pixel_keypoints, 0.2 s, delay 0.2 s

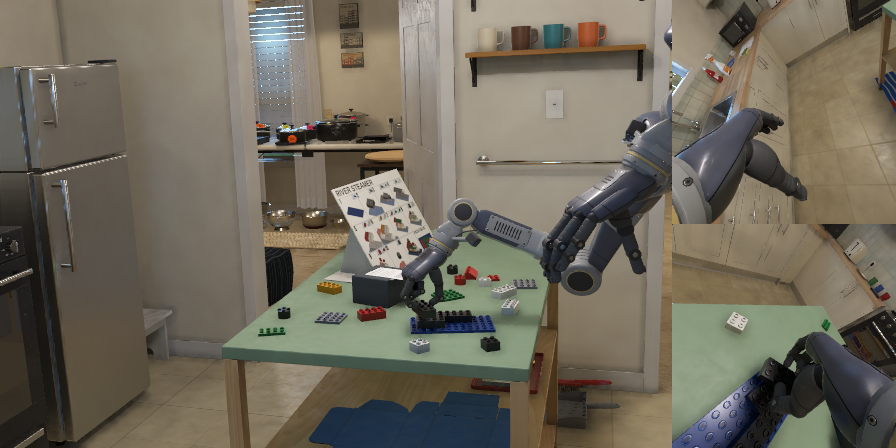R 198 193 1837, 4 98 20, -94 11 -34, 17, tips 17 23 108, 17 64 110, 6 45 63, -10 43 56, -22 42 51. L 343 59 1063, 5 98 21, 100 -6 2, 96, tips 15 12 123, 21 -106 124, 4 -106 125, -13 -107 122, -28 -104 102. Base. Camera 1426, -5 -98 -20

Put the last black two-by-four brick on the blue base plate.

R601546500605620501599623499t499505496i502489495m500500500r500500500l500500500 L757431500 B500500500
